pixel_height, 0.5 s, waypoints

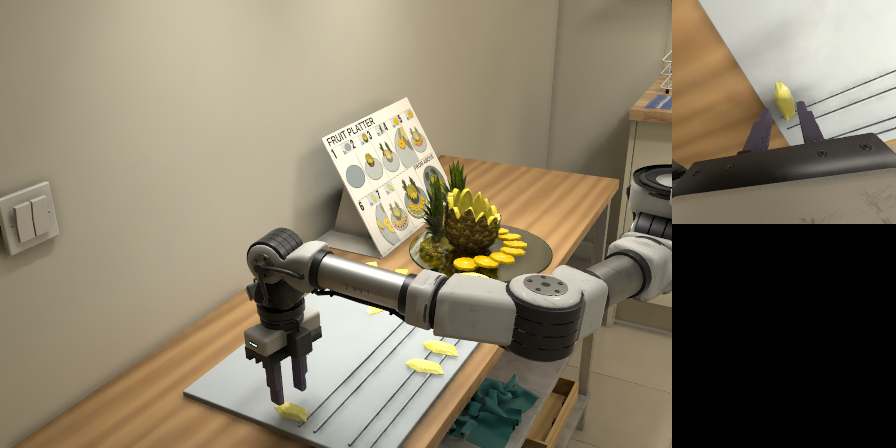R -98 658 916, 1 100 0, 69 -1 72, 36. Base. Camera 718, -2 39 92, 100 4 0

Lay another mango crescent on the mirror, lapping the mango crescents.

R289408023500493500500 B500500500
